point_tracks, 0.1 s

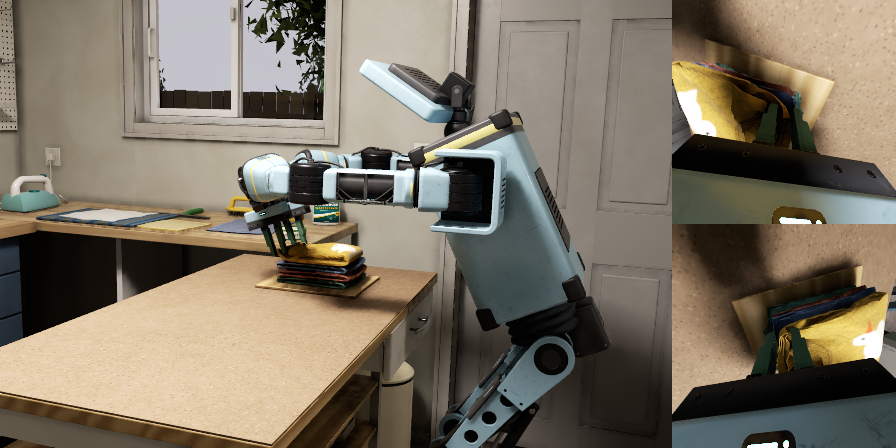R -106 53 1984, 30 96 1, 90 -28 -34, 20. L -153 70 1848, 31 95 8, -90 26 34, 20. Base. Camera 1291, 3 -99 -15
0: (285.8, 201.4, 1.983)
1: (291.9, 243.1, 1.991)
2: (304.3, 239.4, 1.977)
10: (263.9, 206.6, 1.839)
11: (271.5, 250.9, 1.855)
12: (284.5, 247.2, 1.841)
base: (0.000, 0.000, 0.000)

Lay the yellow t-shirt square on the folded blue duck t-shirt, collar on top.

0: (285.0, 200.9, 1.984)
1: (289.1, 242.8, 1.993)
2: (301.7, 239.7, 1.979)
10: (262.7, 205.9, 1.839)
11: (268.1, 250.5, 1.857)
12: (281.2, 247.5, 1.843)
